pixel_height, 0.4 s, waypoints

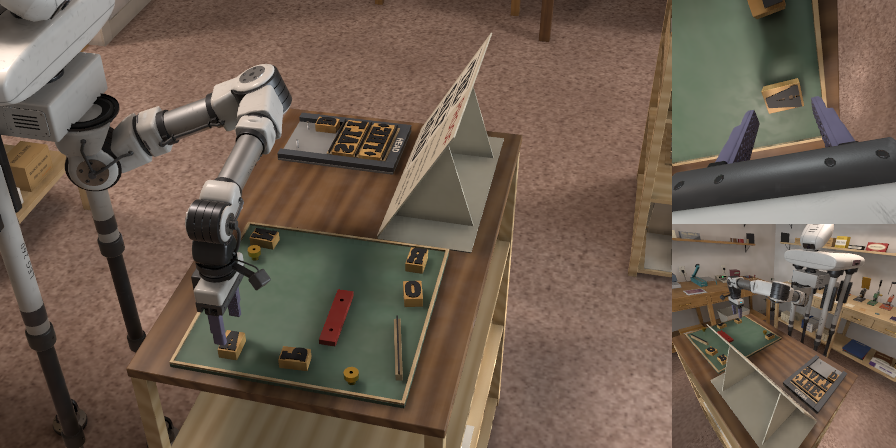R -244 1156 1218, 1 100 -1, -27 0 -96, 62. Base. Camera 1226, -3 61 79, 100 5 0

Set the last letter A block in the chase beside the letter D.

R228328056499499500500
